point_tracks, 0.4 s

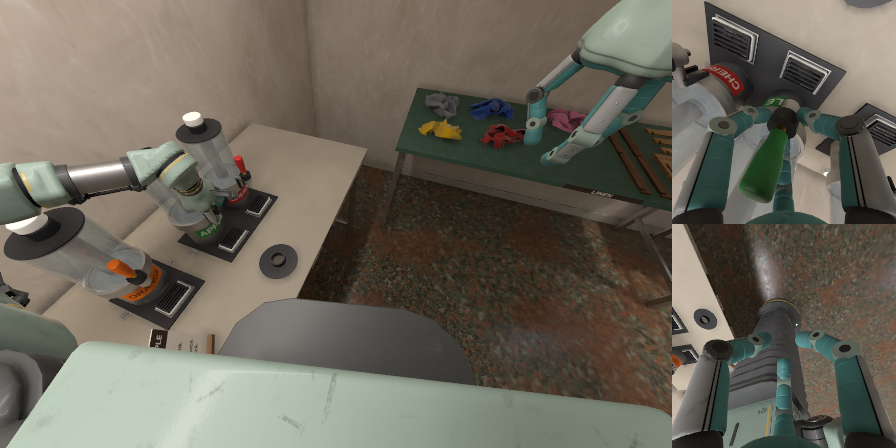R 286 -104 294, 0 59 81, 50 70 -51, 32, tips 0 -24 147, 21 12 146, -21 12 146. L -375 -42 679, -16 33 93, 49 84 -22, 33, tips 0 25 147, 21 -13 148, -20 -13 147. Base. Camera 1530, 0 -59 -81
0: (660.8, 24.8, 0.197)
1: (534.2, 134.0, 0.307)
2: (573.5, 154.8, 0.281)
3: (0.000, -0.024, 0.147)
4: (0.021, 0.012, 0.146)
5: (-0.021, 0.012, 0.146)
10: (194.6, 190.7, 0.567)
11: (214.6, 216.5, 0.673)
12: (208.0, 202.0, 0.684)
13: (0.000, 0.025, 0.147)
14: (0.021, -0.013, 0.148)
15: (-0.020, -0.013, 0.147)
base: (0.000, 0.000, 0.000)

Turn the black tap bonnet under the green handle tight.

0: (660.0, 24.8, 0.197)
1: (534.0, 133.9, 0.308)
2: (573.1, 154.6, 0.281)
4: (0.021, 0.012, 0.147)
5: (-0.020, 0.013, 0.146)
10: (205.0, 184.3, 0.581)
11: (221.0, 212.9, 0.683)
12: (201.9, 204.9, 0.676)
13: (0.000, 0.029, 0.146)
14: (0.024, -0.015, 0.147)
15: (-0.024, -0.014, 0.146)
